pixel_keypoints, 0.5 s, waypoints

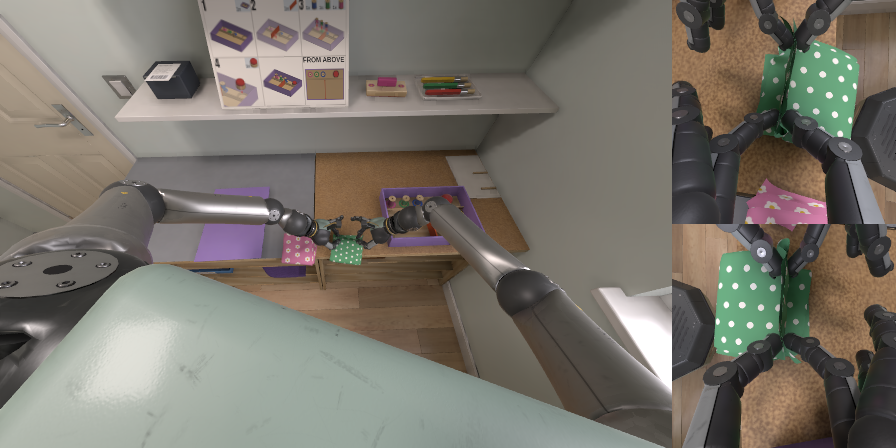R 90 55 849, -58 31 75, -5 -94 35, 0, tips 0 -10 146, 23 77 145, 0 6 148, -23 78 145. L 5 57 852, 56 26 79, 4 94 -35, 0, tips 0 7 145, 23 -84 143, 0 -9 148, -23 -78 145. Base. Head 19 57. Camera 798, 0 -54 -84

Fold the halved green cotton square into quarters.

R544501521522521517521513518t500514493i500500500m500479489r500500500 L481503523500520518500514519t500488494i500496497m500521490r500500500 B500500500
